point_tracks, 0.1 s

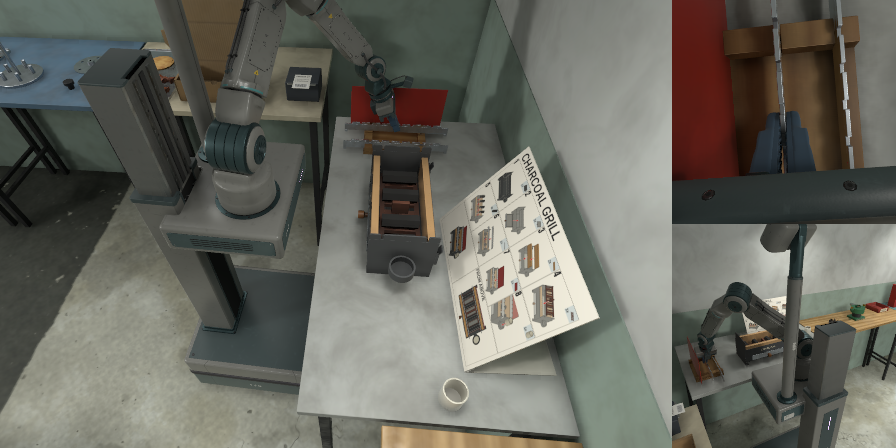R 193 -312 1290, 43 58 69, -9 79 -61, 4. Base. Camera 857, 0 -64 -77
0: (382.1, 95.6, 1.207)
1: (395.2, 123.2, 1.297)
2: (395.2, 128.0, 1.283)
base: (0.000, 0.000, 0.000)

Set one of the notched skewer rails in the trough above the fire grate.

0: (382.4, 92.2, 1.196)
1: (395.6, 120.6, 1.285)
2: (395.6, 124.6, 1.273)
